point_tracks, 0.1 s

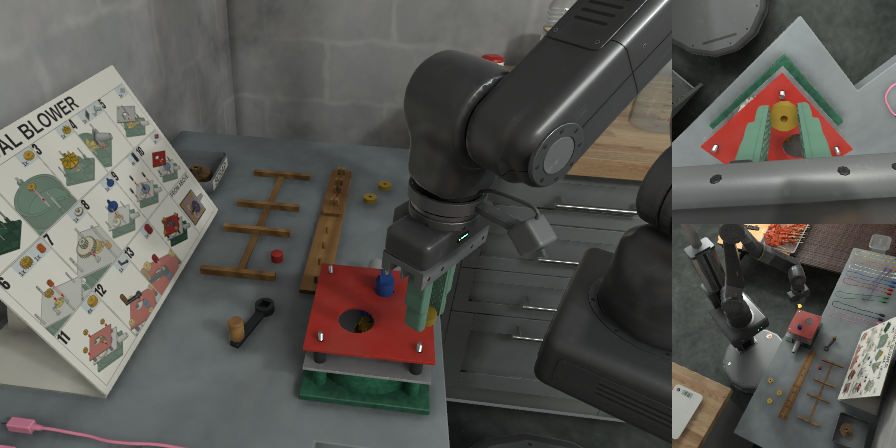R 95 90 530, -3 83 56, -70 38 -61, 24. Base. Camera 514, 3 -83 -55
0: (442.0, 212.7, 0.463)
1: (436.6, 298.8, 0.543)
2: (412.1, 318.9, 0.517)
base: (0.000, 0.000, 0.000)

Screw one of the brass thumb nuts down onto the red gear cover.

0: (441.2, 224.5, 0.472)
1: (429.7, 312.7, 0.545)
2: (418.6, 322.1, 0.533)
